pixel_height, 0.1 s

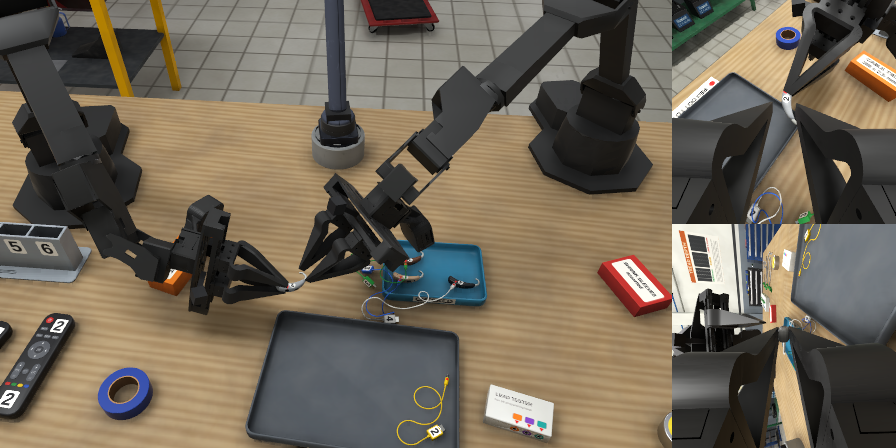R -77 530 427, 96 27 -12, -28 95 -11, 8. L -34 513 435, -69 64 -34, -42 4 91, 20. Camera 633, -1 71 71, 100 1 0

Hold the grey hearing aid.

R277282103500500500492 L332276118484523481496
